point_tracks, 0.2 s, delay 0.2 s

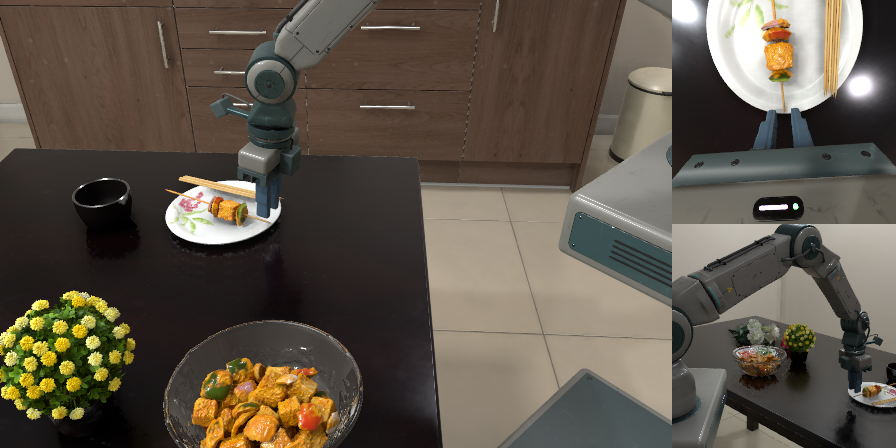R -108 -30 980, -10 79 61, 39 -53 75, 18. Camera 580, -1 -82 -57
0: (269.6, 137.9, 0.907)
1: (261.1, 210.3, 0.966)
2: (272.4, 198.2, 0.994)

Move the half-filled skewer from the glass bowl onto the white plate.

0: (283.6, 99.7, 0.865)
1: (261.1, 191.4, 0.893)
2: (297.5, 154.1, 0.983)
